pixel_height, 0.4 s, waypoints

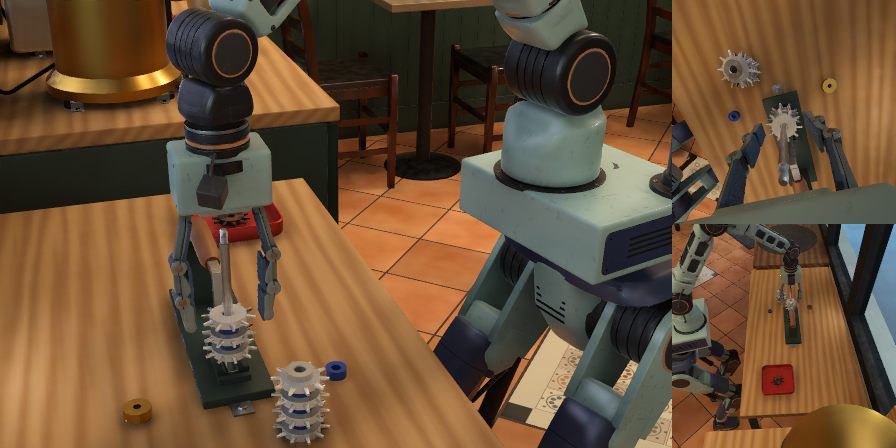R -118 491 852, 0 100 0, -95 0 -30, 70. Base. Camera 592, 0 42 91, 100 0 0

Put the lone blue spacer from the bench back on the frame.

R225244173500500500480 B500500500
